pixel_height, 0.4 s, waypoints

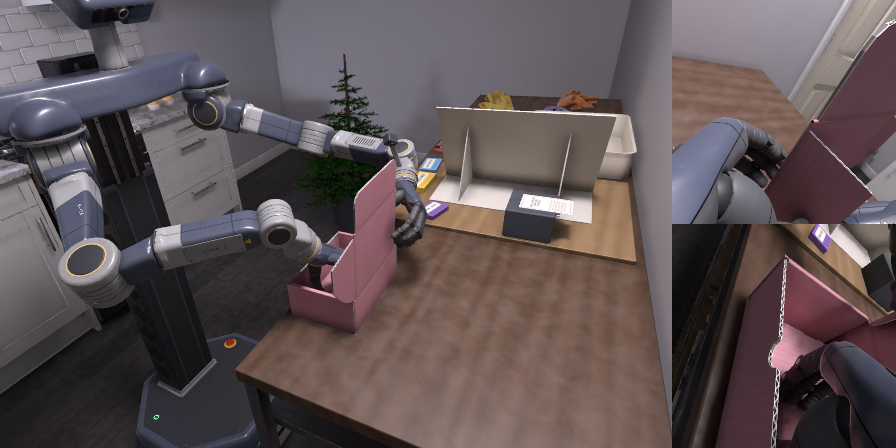R -52 568 719, 4 100 -9, 75 3 67, 36, tips 15 21 124, 21 71 125, 4 73 125, -13 73 122, -27 75 110. L 73 454 757, -65 44 -62, -69 0 72, 43, tips 14 -14 124, 21 -72 125, 4 -72 125, -12 -73 122, -27 -74 109. Base. Camera 587, -4 49 87, 100 8 0

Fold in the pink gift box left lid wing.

R332297000497500504510t501499501i501520502r500500500l500501500 L388230131500507500494t501494500i500500500m500500500r500500500l500500500 B500500500
